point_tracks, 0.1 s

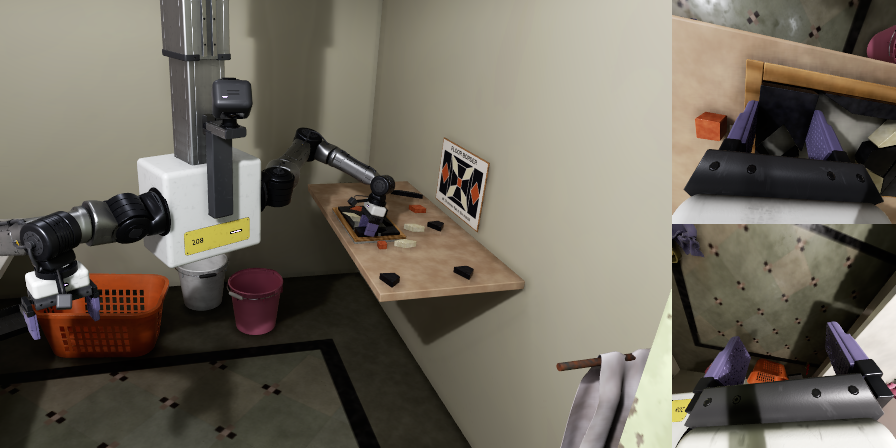R -509 180 1020, -6 92 39, -75 21 -63, 94. L 113 18 1992, -31 90 30, -26 -39 89, 58. Base. Camera 1636, 6 -92 -39
0: (54.6, 262.0, 0.974)
1: (94.7, 309.6, 1.056)
2: (30.1, 329.3, 0.985)
10: (376.9, 198.0, 1.956)
11: (362.7, 223.8, 2.027)
12: (369.3, 232.2, 1.958)
base: (0.000, 0.000, 0.000)

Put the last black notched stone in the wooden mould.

0: (54.5, 261.7, 0.973)
1: (94.6, 309.4, 1.056)
2: (29.9, 329.1, 0.984)
10: (376.9, 198.0, 1.956)
11: (362.1, 223.1, 2.034)
12: (370.0, 233.1, 1.951)
